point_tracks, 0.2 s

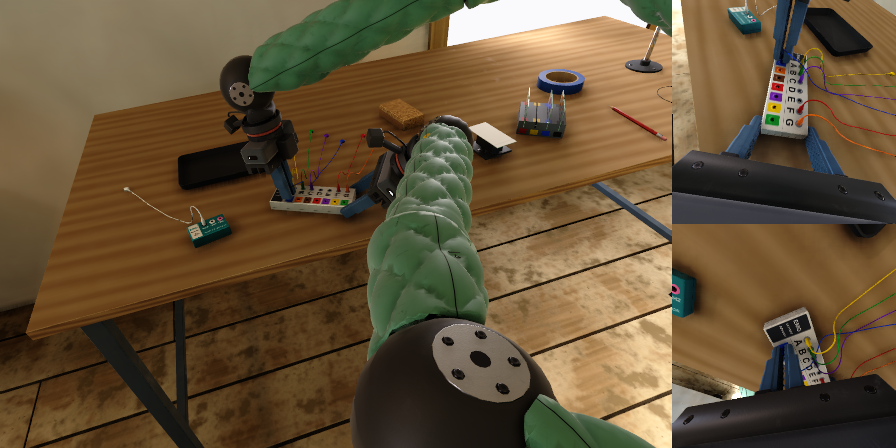R -93 -63 787, 23 77 59, 37 -64 68, 5. L 32 -47 790, -69 39 61, 26 -65 71, 60. Camera 500, -8 -75 -65
0: (265.3, 133.1, 0.716)
1: (283.5, 193.5, 0.779)
2: (289.2, 186.0, 0.795)
10: (400.9, 168.7, 0.717)
11: (356.2, 186.2, 0.818)
12: (346.6, 211.7, 0.761)

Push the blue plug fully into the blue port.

0: (265.5, 133.9, 0.717)
1: (281.8, 196.6, 0.774)
2: (291.1, 184.5, 0.801)
10: (401.0, 169.1, 0.718)
11: (355.6, 188.8, 0.814)
12: (347.7, 209.8, 0.767)
